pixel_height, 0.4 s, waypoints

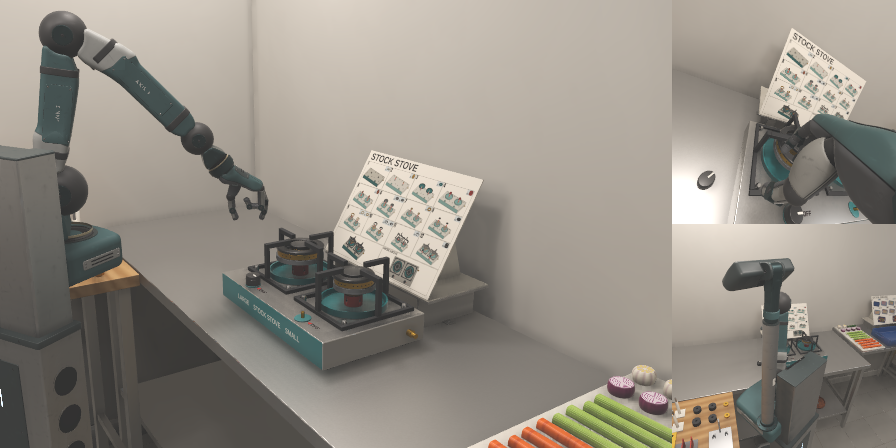R -213 474 1646, -1 99 16, 100 0 10, 32, tips 15 14 124, 16 79 125, 7 44 74. Base. Camera 695, 0 29 96, 100 -1 0

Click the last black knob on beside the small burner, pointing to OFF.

R247238130502482500499t500500500i500500500m500500499 B500500500
